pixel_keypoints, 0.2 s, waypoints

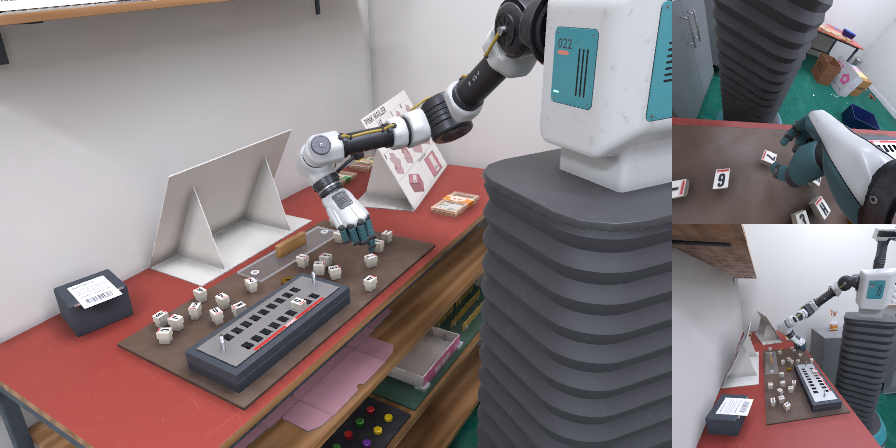R 67 44 1292, 30 82 48, 46 32 -83, 17, tips 15 24 124, 15 70 126, 7 43 74, -10 40 66, -22 39 59. Base. Camera 637, -7 -91 -40

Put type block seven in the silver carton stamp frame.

R514462504524522507534532503t500500500i500500500m500500500r500500500l501499500 B500500500
